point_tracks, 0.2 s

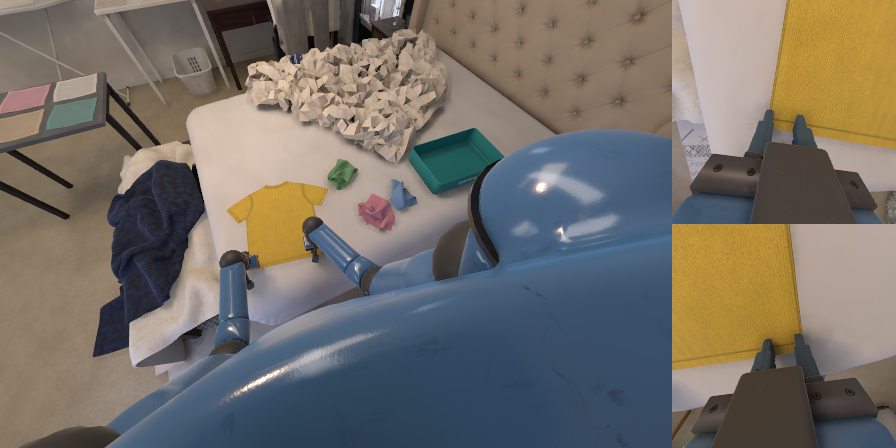R -81 116 991, 0 47 88, 97 -21 11, 30. L -356 177 958, -6 24 97, 97 -21 11, 30. Base. Camera 941, 0 -48 -88
0: (314.5, 237.9, 0.886)
1: (311.2, 250.5, 0.989)
2: (322.2, 247.9, 0.994)
10: (242.2, 262.4, 0.842)
11: (257.7, 262.9, 0.961)
12: (245.8, 265.7, 0.956)
base: (0.000, 0.000, 0.000)

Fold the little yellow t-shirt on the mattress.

0: (314.5, 238.1, 0.887)
1: (311.2, 250.6, 0.990)
2: (322.3, 248.1, 0.996)
10: (242.5, 262.5, 0.845)
11: (257.9, 262.9, 0.964)
12: (246.1, 265.7, 0.958)
